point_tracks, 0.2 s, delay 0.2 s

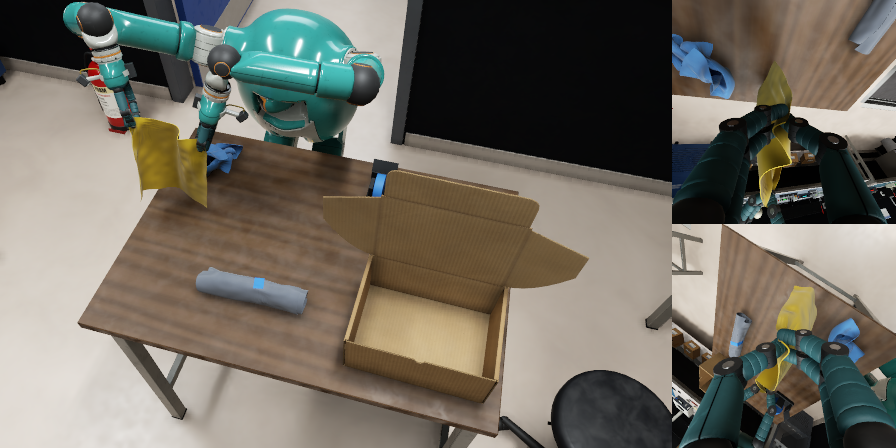R -488 -244 1292, 15 84 52, -25 -47 84, 0, tips 0 -4 143, 12 1 144, -12 2 144. L -325 -190 1307, -37 67 65, -4 69 -73, 0, tips 0 3 146, 12 -3 146, -12 -5 147. Base. Camera 1184, 1 -60 -80
0: (112.9, 71.3, 1.230)
1: (130.6, 122.2, 1.284)
2: (131.2, 119.5, 1.301)
3: (0.000, -0.004, 0.143)
4: (0.012, 0.001, 0.144)
5: (-0.012, 0.002, 0.144)
10: (211.6, 104.2, 1.229)
11: (199.6, 146.8, 1.299)
12: (201.4, 142.0, 1.314)
13: (0.000, 0.003, 0.146)
14: (0.012, -0.003, 0.146)
15: (-0.012, -0.005, 0.147)
base: (0.000, 0.000, 0.000)

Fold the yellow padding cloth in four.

0: (109.5, 72.8, 1.239)
1: (125.7, 123.1, 1.297)
2: (128.0, 119.8, 1.313)
3: (0.000, 0.014, 0.131)
4: (0.012, -0.012, 0.137)
5: (-0.012, -0.011, 0.137)
10: (207.2, 100.2, 1.225)
11: (197.8, 144.4, 1.295)
12: (200.2, 139.9, 1.310)
13: (0.000, -0.024, 0.128)
14: (0.012, 0.015, 0.136)
15: (-0.012, 0.017, 0.135)
